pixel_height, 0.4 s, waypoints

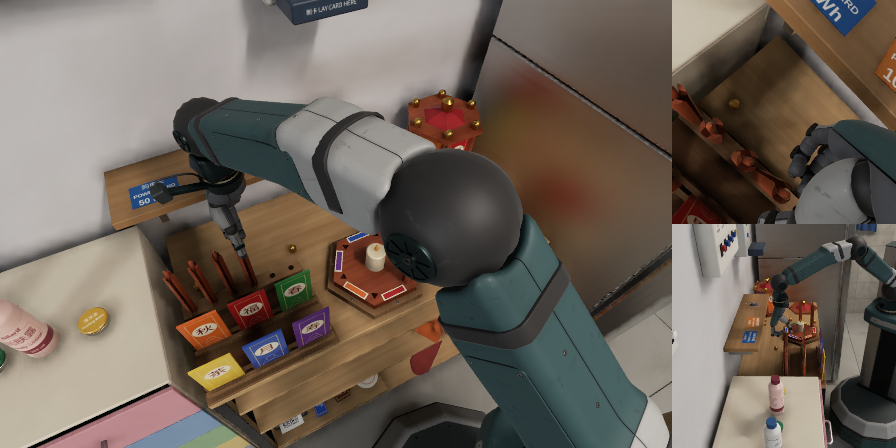R -175 553 362, 27 80 -54, -36 60 71, 19, tips 15 36 124, 23 73 96, 4 69 103. Base. Camera 730, -1 80 60, 100 1 0

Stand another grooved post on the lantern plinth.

R244258147500500500499t500500500i500500500m500500500 B500500500
